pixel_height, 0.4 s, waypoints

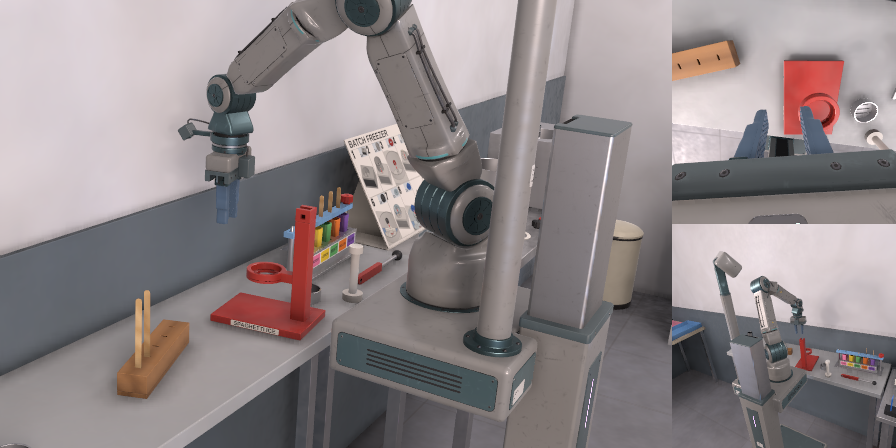R -169 475 1551, 0 100 1, 26 -1 97, 34. Base. Camera 701, 2 30 95, 100 -7 0

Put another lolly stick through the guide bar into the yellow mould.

R182236221499492500500 B500500500
